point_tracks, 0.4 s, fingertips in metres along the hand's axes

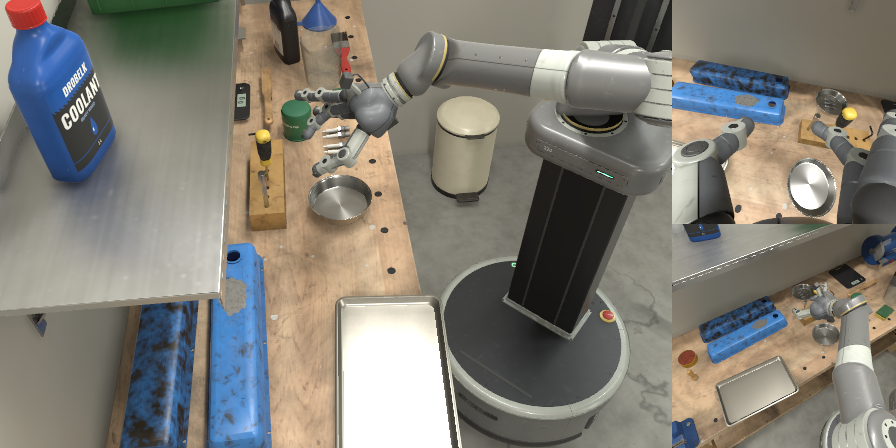R -37 -147 1247, -78 52 35, -22 -75 63, 79, tips 0 -53 176, 30 125 157, 0 49 178, -30 125 157. Camera 1107, -4 -68 -73
0: (365.5, 110.8, 1.205)
1: (321.1, 164.5, 1.216)
2: (311.0, 130.1, 1.278)
3 thumb: (0.000, -0.053, 0.176)
4 index: (0.030, 0.125, 0.157)
5 middle: (0.000, 0.049, 0.178)
6 ring: (-0.030, 0.125, 0.157)

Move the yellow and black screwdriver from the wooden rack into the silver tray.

0: (349.1, 98.7, 1.298)
1: (307.2, 147.9, 1.317)
2: (300.3, 114.3, 1.376)
5 middle: (0.000, 0.050, 0.179)
